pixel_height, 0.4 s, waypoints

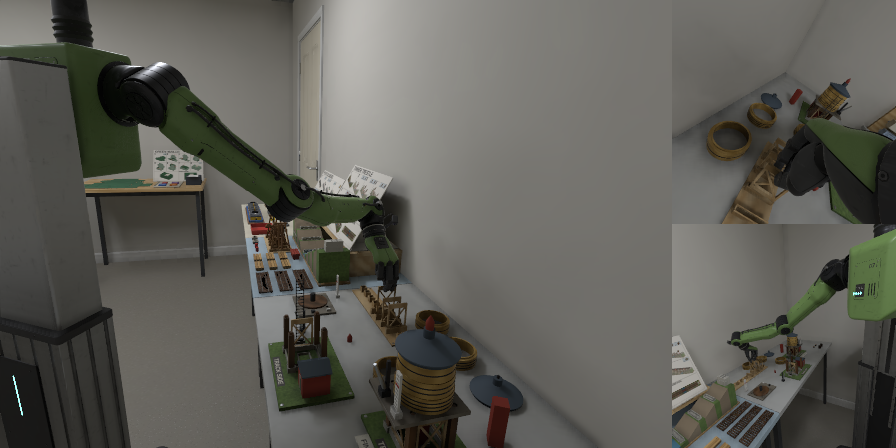R 154 420 930, 6 100 -3, 26 -5 -96, 0, tips 15 39 124, 23 54 125, 6 54 125, -10 38 59. Base. Camera 524, 1 26 97, 100 -3 0

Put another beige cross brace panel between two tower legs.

R388277125497492500500t501510496i499496499m500495498r500501499 B500500500
